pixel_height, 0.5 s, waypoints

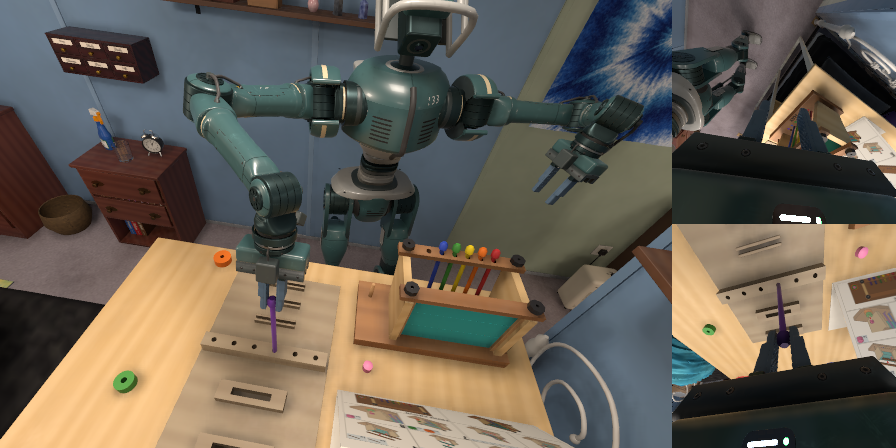R -70 487 299, -4 96 -26, 99 0 -14, 17. L 561 425 604, -20 98 -4, 22 1 -97, 39. Base. Camera 719, 6 69 72, 100 -9 0

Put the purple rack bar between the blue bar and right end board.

R311256327492476501483 L544193294 B500500500
